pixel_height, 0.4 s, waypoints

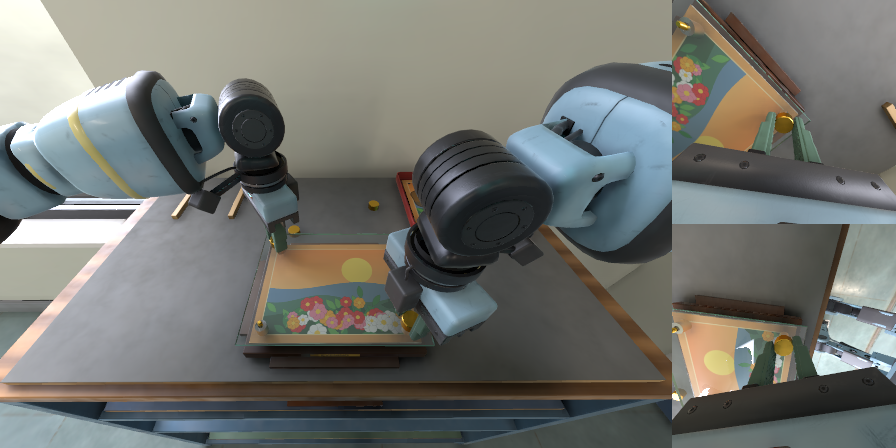R 101 314 144, 1 100 0, 36 0 -93, 25. L -105 315 289, -3 100 0, -56 -2 83, 24. Base. Head 0 44. Camera 395, 0 69 72, 100 0 0

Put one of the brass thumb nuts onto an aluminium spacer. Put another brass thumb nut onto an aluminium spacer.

R410316081501476500510 L277238080500476499510 B500500500 E499500
